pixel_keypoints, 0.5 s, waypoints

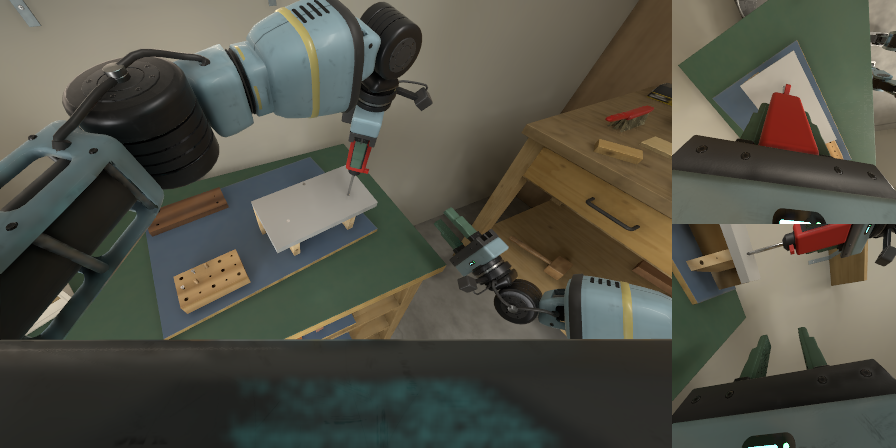R 249 -10 570, -51 -77 39, 9 -50 -86, 40. L 47 -147 525, -11 49 86, -22 83 -51, 42. Base. Head 0 50. Camera 583, 0 -64 -76

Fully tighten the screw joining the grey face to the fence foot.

R647556502 L515272421500377438510354432 B500500500
